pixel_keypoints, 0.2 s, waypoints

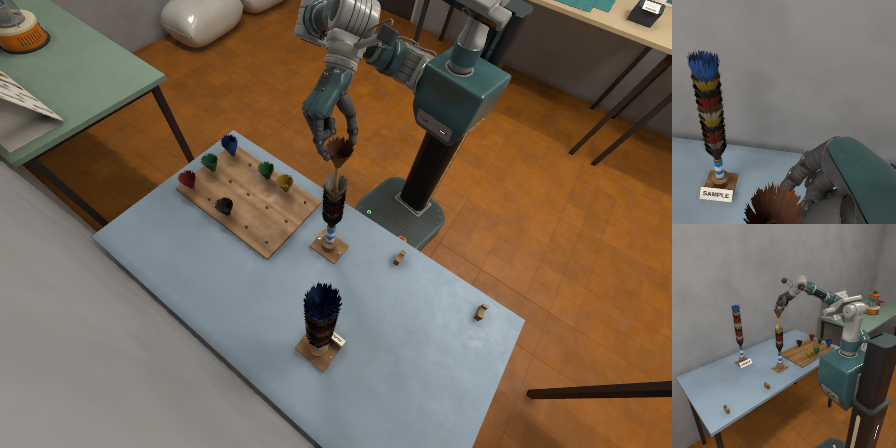R 5 -151 616, 24 75 62, -78 53 -33, 32, tips 15 13 124, 16 78 126, 6 44 69, -10 41 62, -21 39 56. Base. Camera 898, 6 -49 -87

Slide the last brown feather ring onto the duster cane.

R485297512509381506494394514t501503500i500496500m500500500r500500500l500500500 B500500500
